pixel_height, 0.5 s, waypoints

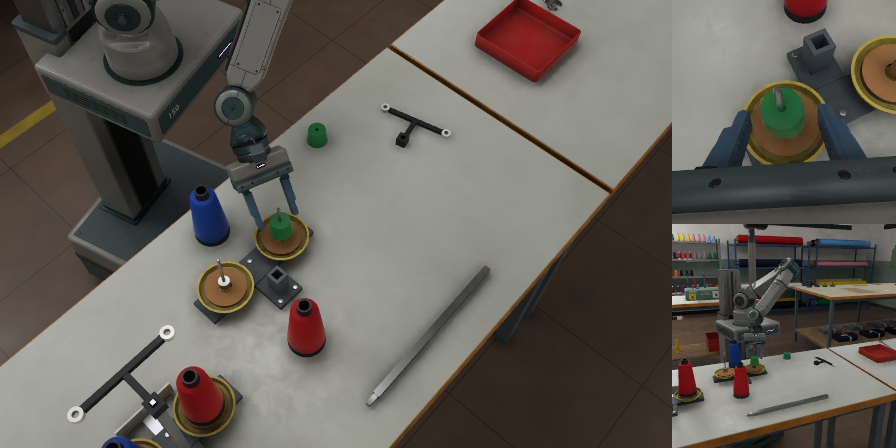R -108 1171 719, 30 75 -59, -89 0 -46, 60. Base. Camera 1264, 0 86 51, 100 0 0

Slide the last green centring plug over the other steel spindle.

R302169122503438503502 B500500500
